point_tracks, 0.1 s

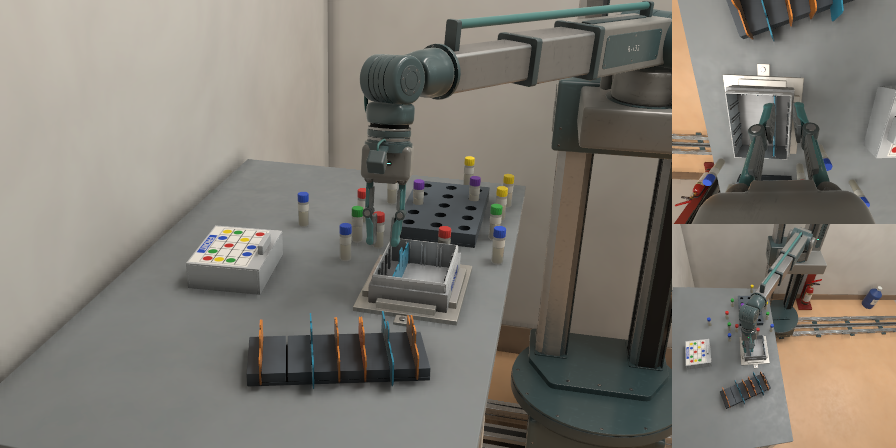R 71 15 1216, -4 98 21, -98 -8 17, 22. Base. Camera 635, 0 -91 -41
0: (386.9, 153.0, 1.191)
1: (396.5, 234.5, 1.212)
2: (368.5, 232.2, 1.220)
base: (0.000, 0.000, 0.000)

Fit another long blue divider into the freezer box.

0: (356.9, 170.2, 1.121)
1: (369.9, 254.7, 1.150)
2: (340.1, 253.5, 1.153)
